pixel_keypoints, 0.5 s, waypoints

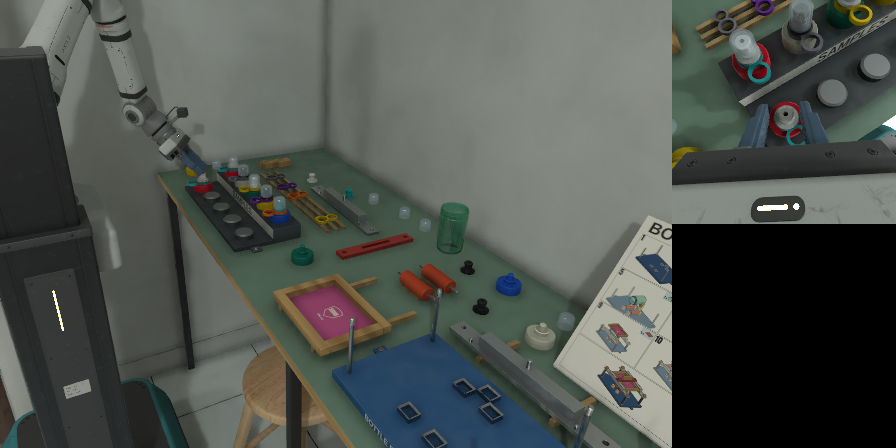R -390 -160 1521, 65 67 36, 4 44 -89, 36. Base. Camera 631, 3 -89 -45

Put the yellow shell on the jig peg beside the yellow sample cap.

R335319484353362512366374505 B500500500
